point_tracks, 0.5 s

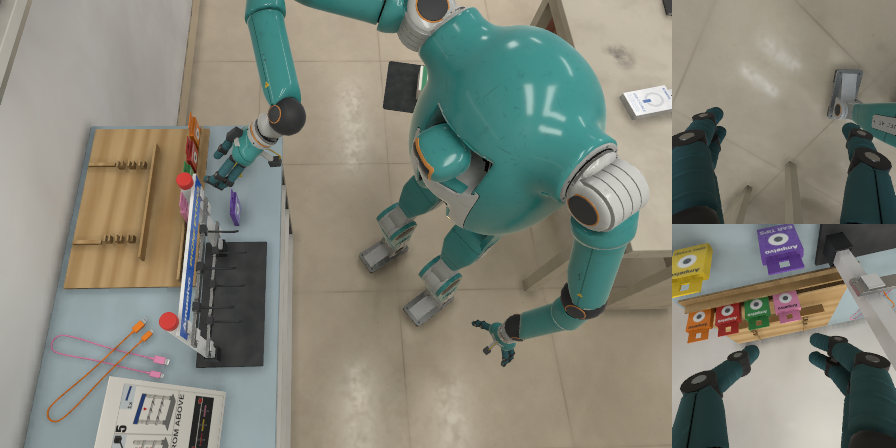R -262 -125 1060, -72 34 60, -4 85 -52, 55, tips 0 -36 146, 12 36 146, -12 36 147. L 498 381 1554, -3 40 92, -58 -75 31, 126, tips 0 75 145, 12 -74 147, -12 -74 147. Base. Camera 1916, 3 -40 -92
0: (249.1, 141.9, 0.987)
1: (218.4, 152.7, 1.079)
2: (212.6, 179.8, 1.040)
3: (0.000, -0.036, 0.146)
4: (0.012, 0.036, 0.146)
5: (-0.012, 0.036, 0.147)
10: (502.8, 334.4, 1.444)
11: (474.5, 322.9, 1.577)
12: (505.5, 360.4, 1.532)
13: (0.000, 0.075, 0.145)
14: (0.012, -0.074, 0.147)
15: (-0.012, -0.074, 0.147)
base: (0.000, 0.000, 0.000)

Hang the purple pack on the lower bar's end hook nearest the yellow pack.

0: (248.8, 142.4, 0.987)
1: (218.1, 153.1, 1.080)
2: (212.3, 180.2, 1.040)
3: (0.000, -0.037, 0.146)
5: (-0.012, 0.036, 0.146)
10: (502.7, 334.4, 1.445)
11: (474.5, 322.9, 1.577)
12: (505.4, 360.5, 1.532)
base: (-0.011, 0.054, -0.036)
